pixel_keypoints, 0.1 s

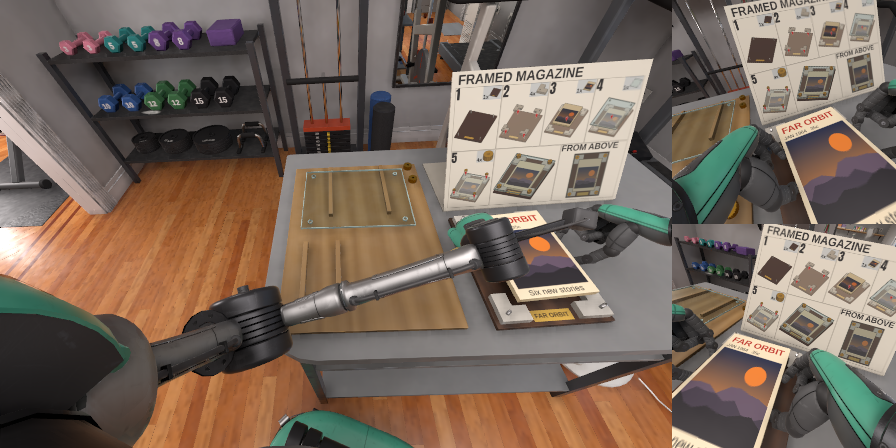R 446 43 524, -41 60 69, -4 -76 64, 25, tips 12 18 124, 15 74 125, 6 43 72, -10 41 64, -21 39 58. L 295 55 527, 49 55 67, 7 75 -66, 22, tips 14 -22 124, 15 -74 125, 7 -44 68, -10 -41 60, -21 -40 54. Base. Head 19 42. Camera 1296, -4 -66 -75

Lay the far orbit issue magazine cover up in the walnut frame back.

R799476511735552506719519512t503500500i500501500m500500500l500500500 L642491508656558503646529510t501502500i501500500m500500502r500500502l501500502 B500500500 E500499
